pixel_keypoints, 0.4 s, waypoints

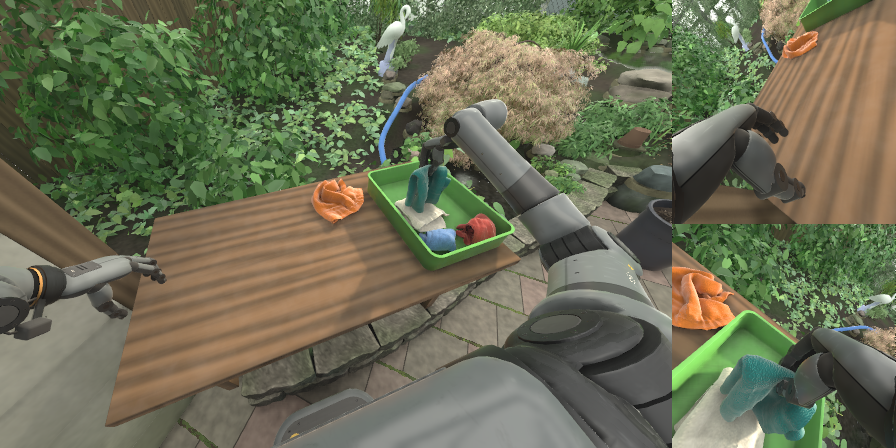R 298 -174 728, 1 72 70, -34 -65 68, 4, tips 13 39 122, 24 57 124, 6 60 125, -13 53 121. L -424 151 483, 0 68 74, -35 69 -63, 69, tips 16 -4 124, 27 -90 125, 6 -90 125, -16 -90 121. Base. Camera 581, 0 -68 -73

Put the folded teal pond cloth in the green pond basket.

R578381660571428649570425638t507522490i499487494m500490496r500499500 L261558501283634496323575504t500500500i500500500m500500500r500500500 B500500500
